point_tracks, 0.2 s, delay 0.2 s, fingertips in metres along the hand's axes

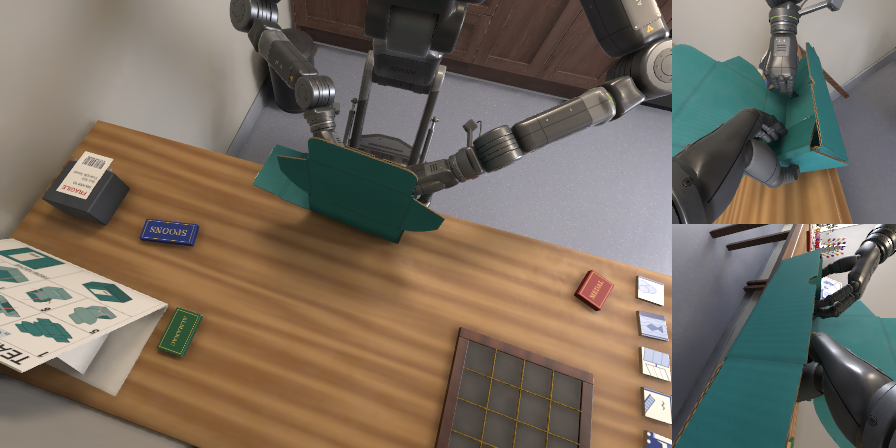R -23 -87 847, -36 85 39, 85 47 -24, 0, tips 8 40 122, 17 53 124, 7 45 62, -10 43 56, -22 42 51. L 161 -54 801, -22 59 77, 97 16 15, 51, tips 16 -18 124, 21 -85 127, 4 -83 125, -13 -88 121, -27 -89 109. Base. Camera 1590, 1 -41 -91
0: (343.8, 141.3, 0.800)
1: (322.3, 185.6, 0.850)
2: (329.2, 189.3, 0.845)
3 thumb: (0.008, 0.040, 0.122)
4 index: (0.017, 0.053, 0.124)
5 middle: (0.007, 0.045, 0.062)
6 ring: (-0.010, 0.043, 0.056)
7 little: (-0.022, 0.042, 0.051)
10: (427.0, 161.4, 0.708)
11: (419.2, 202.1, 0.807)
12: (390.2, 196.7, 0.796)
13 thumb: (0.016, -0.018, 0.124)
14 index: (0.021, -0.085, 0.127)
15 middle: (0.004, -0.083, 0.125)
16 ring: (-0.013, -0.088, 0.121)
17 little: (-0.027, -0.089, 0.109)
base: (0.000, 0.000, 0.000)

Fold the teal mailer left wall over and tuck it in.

0: (343.3, 145.3, 0.815)
1: (322.3, 188.1, 0.868)
2: (329.1, 191.7, 0.864)
3 thumb: (0.019, 0.070, 0.107)
4 index: (0.023, 0.024, 0.107)
5 middle: (0.007, 0.045, 0.063)
7 little: (-0.021, 0.041, 0.052)
10: (422.4, 161.5, 0.730)
11: (408.4, 204.9, 0.812)
12: (398.9, 202.6, 0.811)
13 thumb: (0.017, -0.050, 0.115)
14 index: (0.021, -0.068, 0.124)
15 middle: (0.005, -0.064, 0.122)
16 ring: (-0.013, -0.074, 0.121)
17 little: (-0.027, -0.076, 0.109)
